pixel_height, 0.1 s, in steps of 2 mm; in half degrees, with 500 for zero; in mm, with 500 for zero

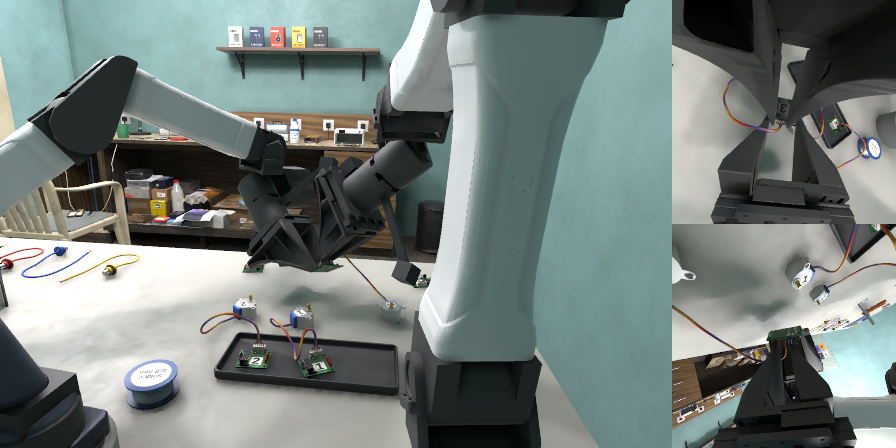R -10 212 539, -66 67 34, -65 -29 -70, 13. L -18 220 538, 47 62 -63, -65 -24 -72, 34. Camera 1092, 1 29 96, 100 -2 0

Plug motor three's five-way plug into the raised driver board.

R325255440501500500490 L319261436500500500490
